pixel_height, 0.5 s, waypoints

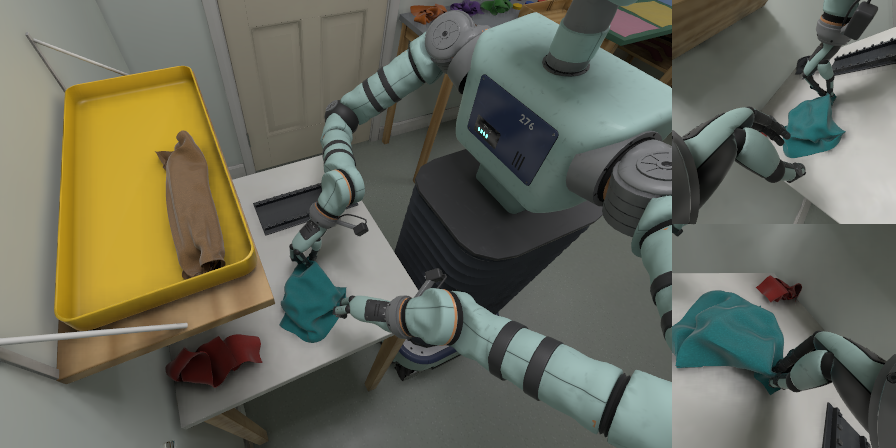R -45 672 390, 3 100 -6, -87 -1 -49, 0, tips 12 30 106, 18 42 106, 3 45 106. L 60 614 244, -10 97 23, 98 14 -15, 38, tips 12 -14 104, 18 -65 106, 4 -65 105. Base. Camera 709, 2 80 59, 100 -3 0

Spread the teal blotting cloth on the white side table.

R306240041499483498499t503526490i498485493m500492496 L355305088496495496501t500501500i500500500m500500500
